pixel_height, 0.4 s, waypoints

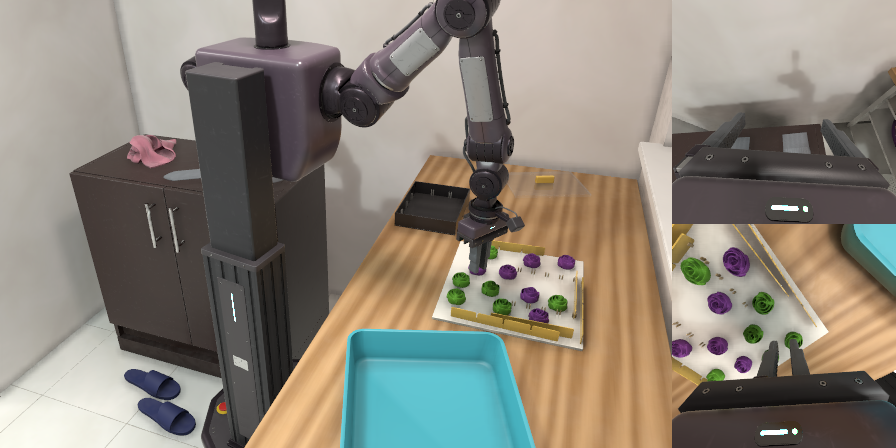R 304 687 1053, 0 100 0, -82 0 -57, 16. L -175 559 1886, 22 66 72, 88 18 -44, 110. Base. Camera 809, -1 48 88, 100 2 0

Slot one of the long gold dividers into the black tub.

R473291083500443500500 L287103251 B500500500
